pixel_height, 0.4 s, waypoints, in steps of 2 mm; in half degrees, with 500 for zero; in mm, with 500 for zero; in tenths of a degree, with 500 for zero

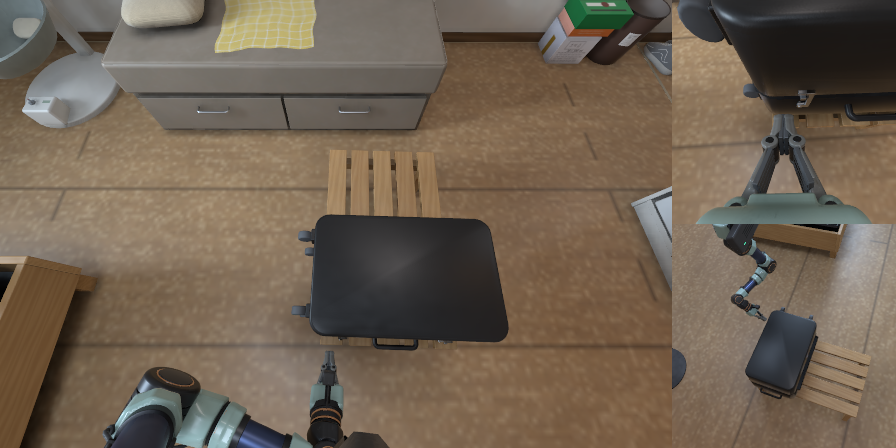R -17 759 -77, 3 71 71, 100 0 -3, 0. Base. Camera 1210, 0 93 36, 100 0 0

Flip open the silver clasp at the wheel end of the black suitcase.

R333348212500500500500 B500500500
